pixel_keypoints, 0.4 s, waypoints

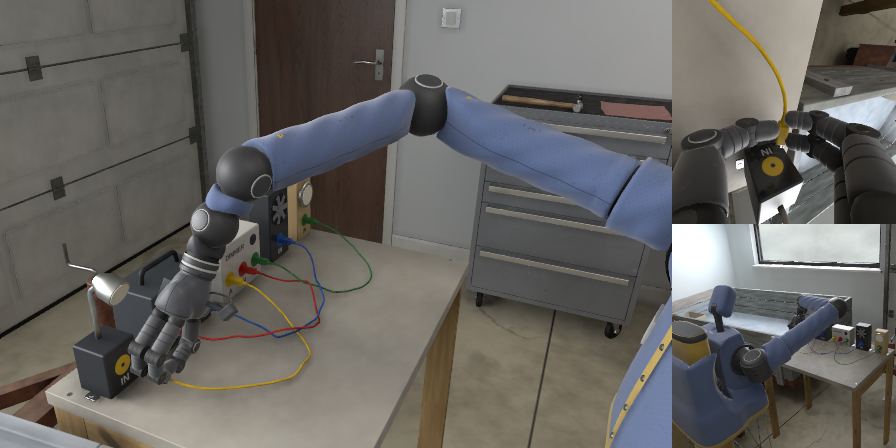R -286 247 922, -35 94 0, -27 -10 -96, 5, tips 0 -17 159, 15 10 159, -15 13 160. Base. Camera 667, 2 -91 -42

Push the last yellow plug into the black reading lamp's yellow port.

R335620514313721510306724516t500519488i500488493m500483491 B500500500
